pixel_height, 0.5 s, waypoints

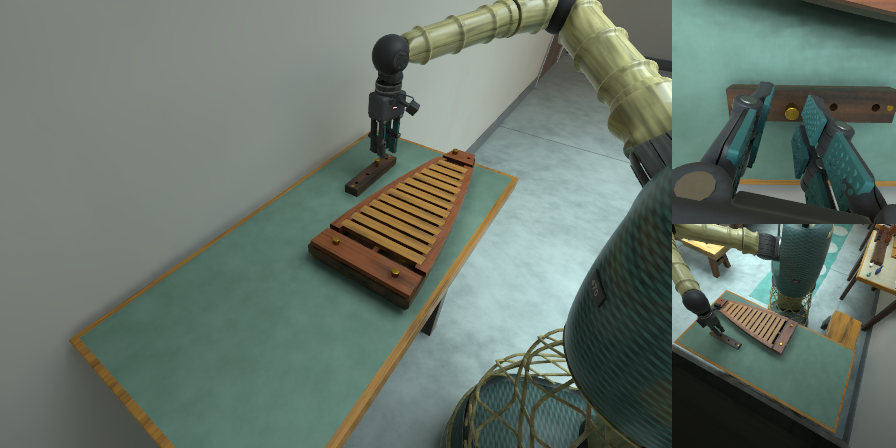R 128 500 871, 1 100 -1, -80 1 -60, 28. Base. Camera 587, 0 67 74, 100 0 0

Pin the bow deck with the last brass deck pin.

R378148077500500501500 B500500500
